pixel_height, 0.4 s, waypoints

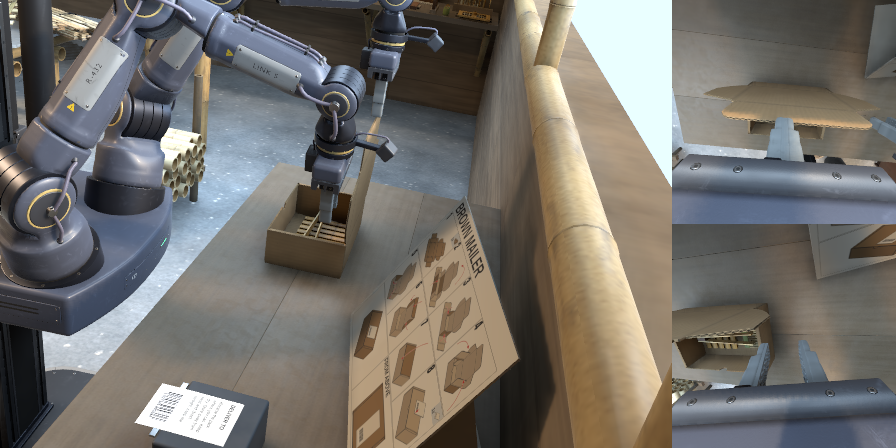R 55 505 1049, 4 98 21, -20 21 -96, 35. L 132 383 1258, 1 100 0, -19 0 -98, 0. Base. Camera 691, 6 45 89, 99 -13 0

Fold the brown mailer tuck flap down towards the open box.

R327207186500500500465 L365113295500500500500 B500500500
